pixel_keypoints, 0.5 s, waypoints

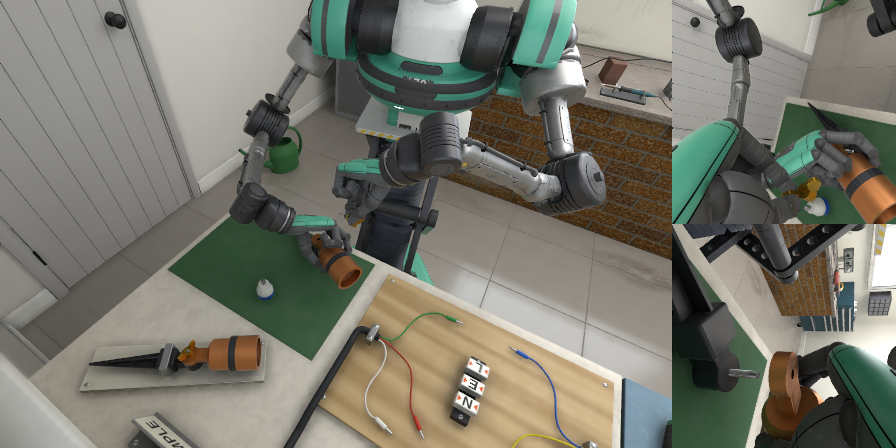R -7 81 751, 44 87 20, 76 -48 44, 33, tips 21 24 124, 24 69 125, 7 74 124, -10 44 55, -22 42 51. L 27 -15 617, -37 78 51, 45 63 -64, 0, tips 15 -40 124, 16 -54 126, 6 -45 63, -10 -42 56, -22 -42 51. Base. Camera 1481, 3 -69 -72

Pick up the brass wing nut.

R471482500489561504502548495t495535485i499490498m498479491r500499501l501500501 L546396498517488498512478499t501488495i502513495m500500501r501501501l500500500 B500500500
